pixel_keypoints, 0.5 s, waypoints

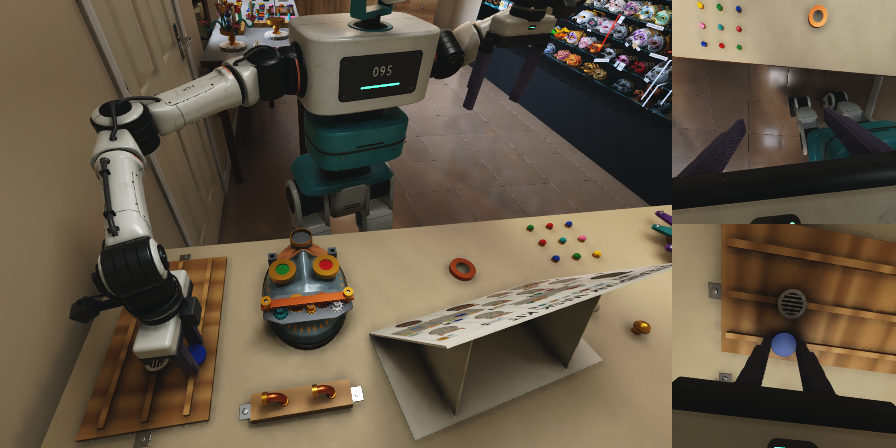R -260 235 572, -4 71 71, -16 -70 69, 41. L 366 -290 734, -4 71 70, -93 24 -29, 128. Base. Camera 610, 4 -71 -70

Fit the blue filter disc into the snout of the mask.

R352574467372655476372614468 B500500500
